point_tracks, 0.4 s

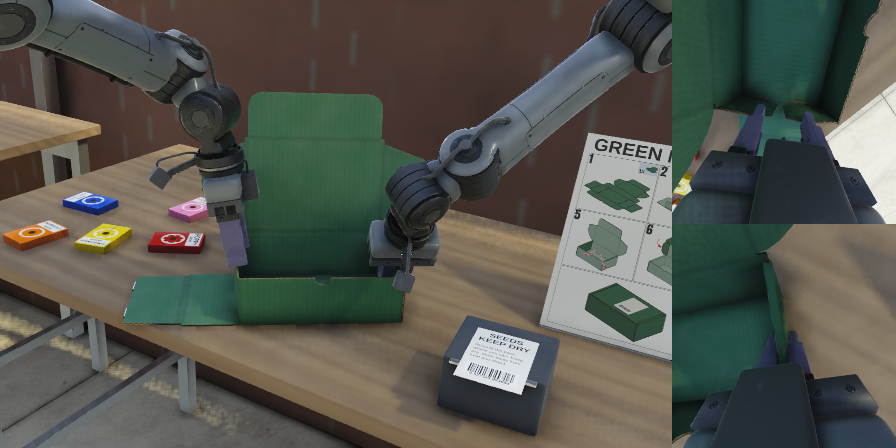R 86 86 1069, -11 59 80, 99 1 12, 15. L -146 37 1021, 12 92 38, 8 37 -92, 51. Base. Camera 525, 5 -92 -39
0: (404.9, 233.3, 0.973)
1: (379.4, 278.0, 1.066)
2: (401.6, 278.0, 1.071)
10: (221.6, 171.7, 0.975)
11: (235.4, 258.2, 0.988)
12: (238.0, 238.6, 1.054)
base: (0.000, 0.000, 0.000)

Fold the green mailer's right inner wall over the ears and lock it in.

0: (405.6, 235.7, 0.972)
1: (382.0, 280.1, 1.067)
2: (401.1, 280.0, 1.070)
10: (222.0, 180.5, 0.975)
11: (235.6, 267.4, 0.986)
12: (238.2, 246.6, 1.054)
